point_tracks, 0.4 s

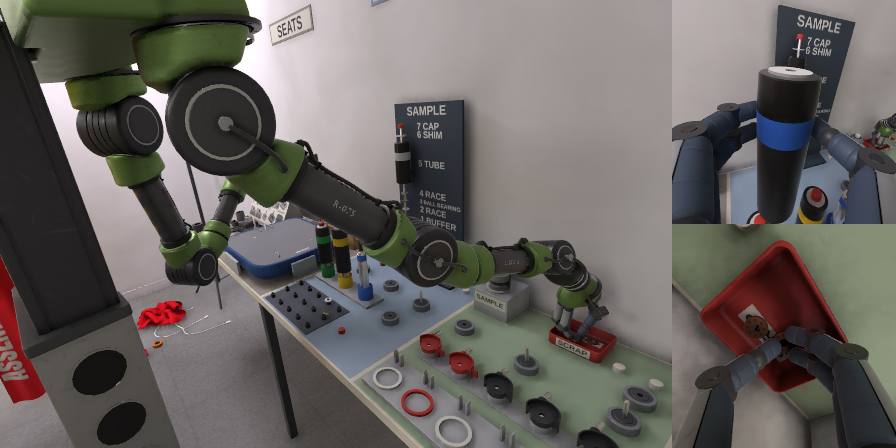R 568 255 854, 21 90 38, -97 23 0, 5, tips 0 -12 145, 12 10 147, -12 11 146. L -77 -172 1144, 96 -19 19, 24 31 -92, 42, tips 0 30 145, 12 -29 145, -12 -29 146. Base. Camera 624, -12 -93 -34
0: (578.1, 289.0, 0.808)
1: (581.0, 330.0, 0.854)
2: (570.7, 332.4, 0.854)
3: (0.000, -0.012, 0.145)
4: (0.012, 0.010, 0.147)
5: (-0.012, 0.011, 0.146)
10: (272.7, 174.9, 1.122)
11: (312.3, 170.4, 1.116)
12: (308.8, 167.0, 1.173)
13: (0.000, 0.030, 0.145)
14: (0.012, -0.029, 0.145)
15: (-0.012, -0.029, 0.146)
base: (0.000, 0.000, 0.000)

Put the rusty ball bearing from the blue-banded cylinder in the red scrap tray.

0: (578.2, 289.0, 0.809)
1: (583.9, 329.3, 0.855)
2: (568.0, 333.1, 0.855)
3: (0.000, -0.019, 0.145)
4: (0.012, 0.018, 0.147)
5: (-0.012, 0.018, 0.147)
10: (272.6, 174.7, 1.121)
11: (311.8, 169.7, 1.122)
12: (309.1, 167.2, 1.165)
13: (0.000, -0.009, 0.127)
14: (0.012, 0.003, 0.133)
15: (-0.012, 0.003, 0.134)
